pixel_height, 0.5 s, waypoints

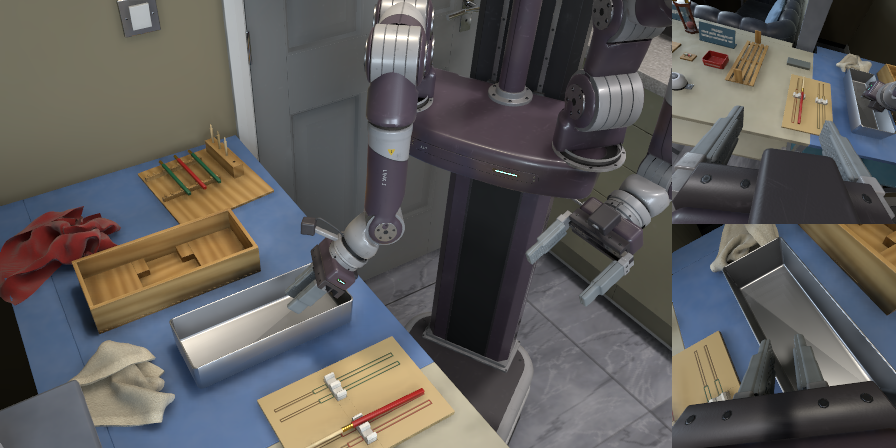R -75 870 816, -69 72 -12, -16 2 99, 26. L 333 695 700, -74 47 -48, -56 -2 83, 94. Base. Camera 971, 0 65 76, 100 0 0

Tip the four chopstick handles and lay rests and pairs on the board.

R242235103500548498500 L558273276500500500500
